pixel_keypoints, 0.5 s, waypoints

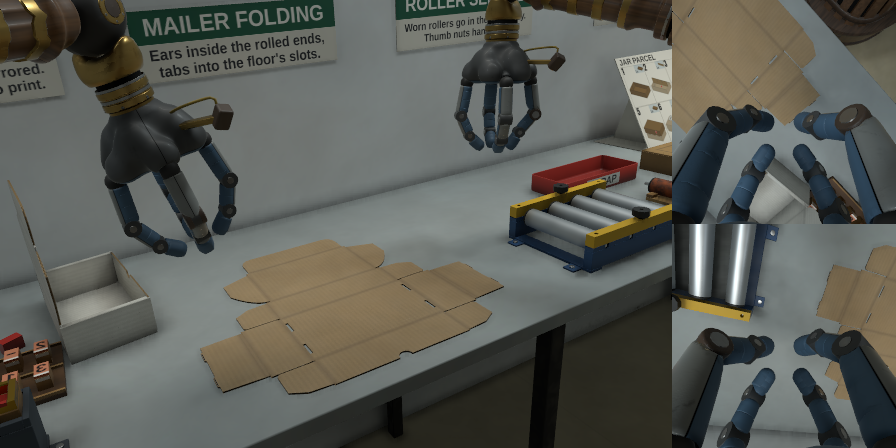R 302 -158 1030, 2 95 30, -100 1 6, 38, tips 0 -29 179, 29 0 179, 0 29 179, -29 0 179. L -182 12 712, 30 83 47, 47 30 -83, 38, tips 0 29 179, 29 0 179, 0 -29 179, -29 0 179. Base. Camera 1283, -8 -92 -38

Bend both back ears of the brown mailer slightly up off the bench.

R641323503648423490614416507t500499500i500500499m500500499r500500499 L333437576381555572369532572t500499500i501500500m500499500r500500500 B500500500
